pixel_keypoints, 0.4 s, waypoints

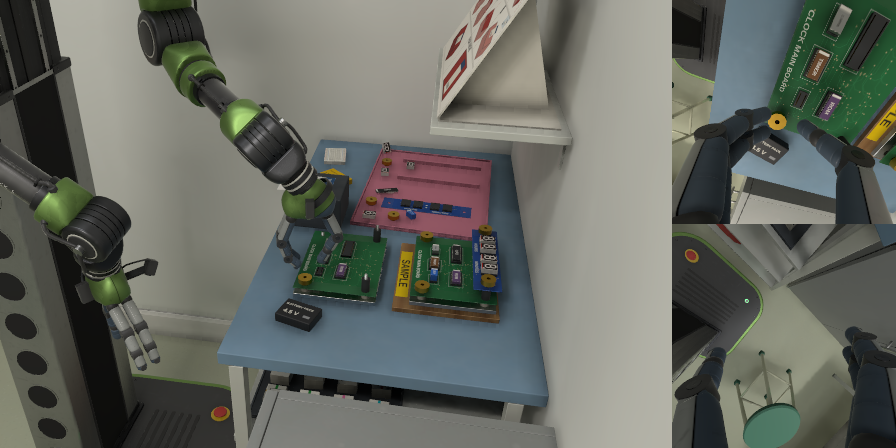R -343 201 1066, 22 91 34, 60 15 -79, 126, tips 0 -75 146, 12 74 147, -12 74 147. L -48 58 1136, -1 86 51, 99 -4 10, 28, tips 0 23 146, 12 -22 147, -12 -22 146. Base. Camera 1503, 2 -86 -51

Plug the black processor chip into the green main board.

R271583500281658500311698500i500500500m500500500 L500404570510484576487496557t500501500i500500500m500500500 B500500500
